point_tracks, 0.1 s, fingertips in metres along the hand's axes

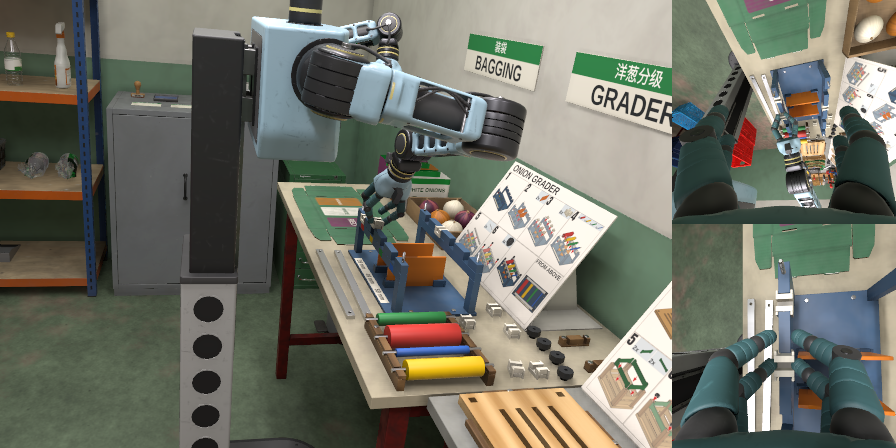R 98 -24 1429, -32 66 68, 95 16 29, 14, tips 19 -15 131, 19 15 131, -19 16 131, -19 -16 131. L 123 -298 1575, -9 99 -5, 100 9 3, 112, tips 19 66 131, 19 -66 131, -19 -66 131, -19 66 131. Base. Camera 620, 10 -93 -35
0: (395.5, 177.5, 1.347)
1: (369.5, 212.0, 1.424)
2: (382.8, 214.3, 1.433)
3 thumb: (0.019, -0.015, 0.131)
4 index: (0.019, 0.015, 0.131)
5 middle: (-0.019, 0.016, 0.131)
6 ring: (-0.019, -0.016, 0.131)
10: (385.7, 65.1, 1.581)
11: (406.6, 112.3, 1.577)
12: (356.9, 107.5, 1.573)
13 thumb: (0.019, 0.066, 0.131)
14 index: (0.019, -0.066, 0.131)
15 middle: (-0.019, -0.066, 0.131)
16 ring: (-0.019, 0.066, 0.131)
base: (0.000, 0.000, 0.000)

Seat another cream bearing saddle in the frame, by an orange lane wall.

0: (389.7, 177.3, 1.346)
1: (368.2, 213.9, 1.425)
2: (381.7, 214.9, 1.434)
5 middle: (-0.019, 0.005, 0.127)
6 ring: (-0.019, -0.005, 0.128)
10: (385.7, 65.1, 1.580)
11: (406.6, 112.3, 1.576)
12: (356.9, 107.5, 1.573)
